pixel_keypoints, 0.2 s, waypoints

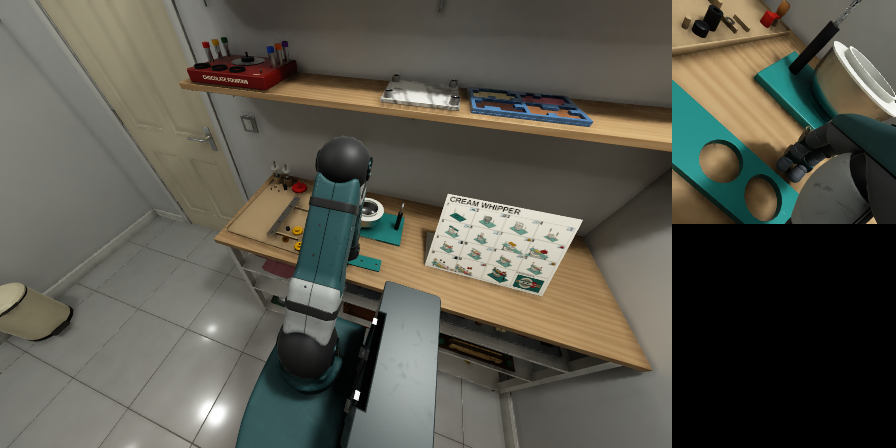R 54 135 937, 0 67 74, 29 -71 64, 63, tips 15 7 125, 22 85 125, 4 85 125. Base. Head -70 47. Camera 796, 0 -68 -73

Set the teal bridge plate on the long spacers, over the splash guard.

R513520499510555510513539490t502531495i499477497m500485498 B499500500 E501500
